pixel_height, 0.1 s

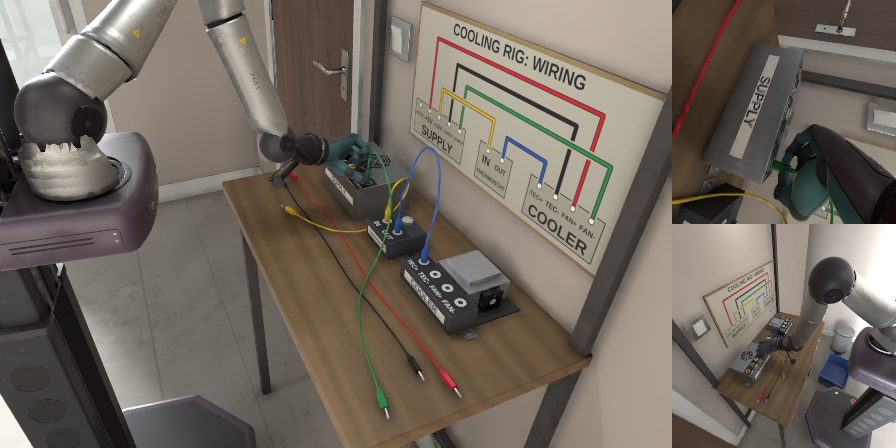R 81 558 964, 84 50 -18, 21 0 98, 1, tips 17 35 106, 18 56 109, 6 45 62, -10 43 55, -22 42 50. Base. Camera 660, 0 58 81, 100 0 0

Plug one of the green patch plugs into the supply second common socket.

R371175103500500500499t501509496i502491495m500500500r500500500l500500500 B500500500
